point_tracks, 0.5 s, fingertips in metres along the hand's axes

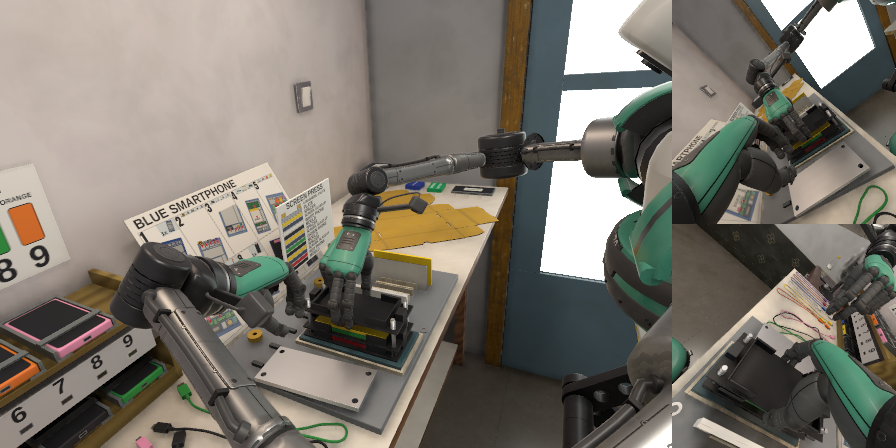R 35 145 702, 7 93 37, -47 36 -80, 74, tips 15 3 125, 24 92 126, 7 92 125, -10 43 56, -22 42 51. L -67 132 554, 25 73 63, -43 67 -60, 17, tips 15 -31 125, 23 -63 126, 6 -63 126, -10 -40 66, -22 -39 60. Base. Camera 494, -9 -92 -38
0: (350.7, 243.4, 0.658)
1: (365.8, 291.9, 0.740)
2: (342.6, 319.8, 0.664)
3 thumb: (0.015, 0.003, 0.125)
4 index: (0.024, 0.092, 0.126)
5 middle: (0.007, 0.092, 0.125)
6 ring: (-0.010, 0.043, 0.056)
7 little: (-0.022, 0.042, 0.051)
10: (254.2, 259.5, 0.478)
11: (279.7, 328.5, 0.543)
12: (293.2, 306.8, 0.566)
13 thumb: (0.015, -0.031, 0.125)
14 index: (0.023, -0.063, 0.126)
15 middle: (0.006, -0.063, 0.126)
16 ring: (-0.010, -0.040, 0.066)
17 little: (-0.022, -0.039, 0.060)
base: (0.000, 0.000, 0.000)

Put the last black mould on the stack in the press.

0: (350.5, 243.9, 0.660)
1: (363.8, 294.2, 0.736)
2: (344.3, 317.7, 0.672)
3 thumb: (0.018, 0.049, 0.117)
4 index: (0.022, 0.067, 0.125)
5 middle: (0.006, 0.068, 0.121)
6 ring: (-0.011, 0.043, 0.056)
7 little: (-0.021, 0.041, 0.052)
10: (254.2, 259.5, 0.478)
11: (279.7, 328.7, 0.543)
12: (293.3, 306.7, 0.566)
17 little: (-0.021, -0.039, 0.059)
